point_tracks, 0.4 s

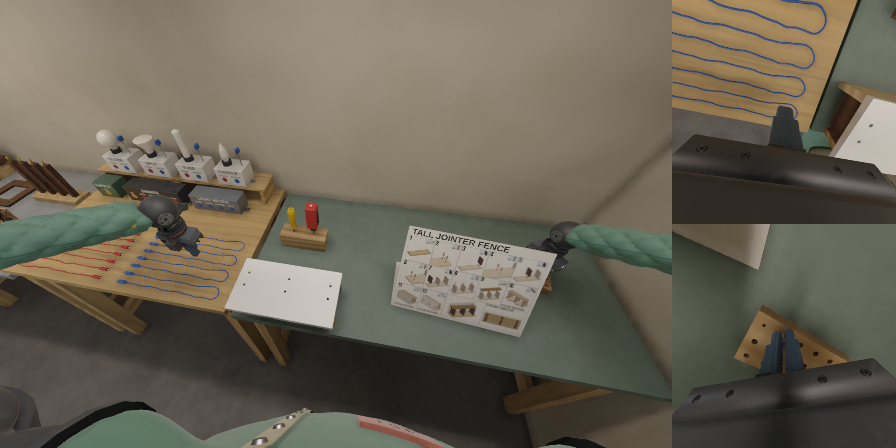R 727 174 945, 0 67 74, -34 -70 63, 6. L -468 93 837, 2 61 79, 98 13 -12, 0. Base. Camera 863, 0 -68 -74
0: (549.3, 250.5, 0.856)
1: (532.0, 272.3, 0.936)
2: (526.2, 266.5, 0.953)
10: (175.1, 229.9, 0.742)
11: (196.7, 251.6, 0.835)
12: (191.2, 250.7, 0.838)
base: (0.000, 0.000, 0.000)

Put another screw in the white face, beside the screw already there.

0: (557.6, 243.8, 0.825)
1: (538.2, 266.2, 0.907)
2: (533.5, 261.8, 0.920)
10: (174.9, 229.9, 0.741)
11: (196.6, 251.6, 0.835)
12: (191.1, 250.7, 0.838)
